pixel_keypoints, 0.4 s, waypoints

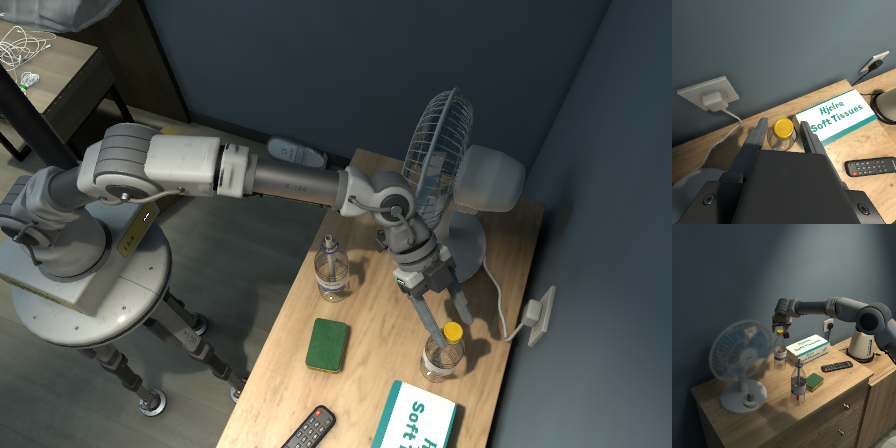R 181 161 828, 44 80 40, -77 57 -28, 46. Camera 1032, -4 -49 -87

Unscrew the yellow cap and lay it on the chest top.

R586564500621646494609661507
